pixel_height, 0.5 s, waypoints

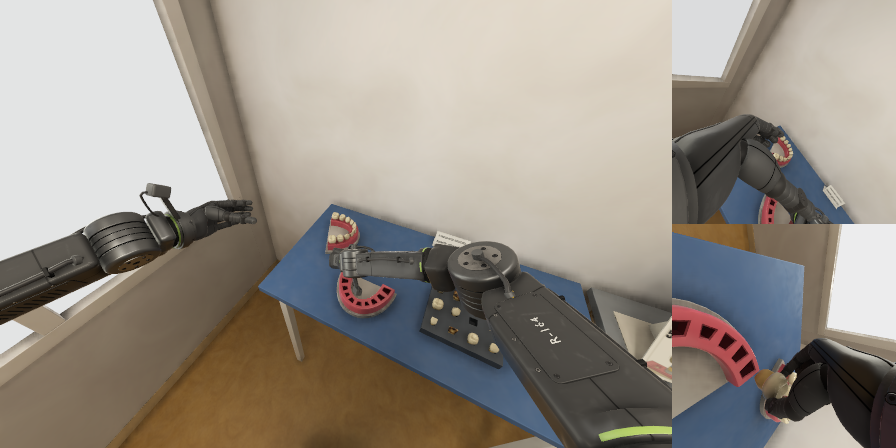R 37 628 501, 43 69 59, -90 28 33, 18, tips 13 17 105, 13 58 106, 5 38 52, -9 35 47, -18 35 43. L -179 309 379, 91 26 32, 39 -29 -87, 81, tips 13 10 103, 18 -89 104, 3 -89 105, -11 -90 102, -24 -88 86. Base. Camera 739, 0 67 74, 100 0 0

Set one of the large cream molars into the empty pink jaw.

R345268076498500495485t501509498i501490498m500500500r500500500l500500500 L248211430 B500500500
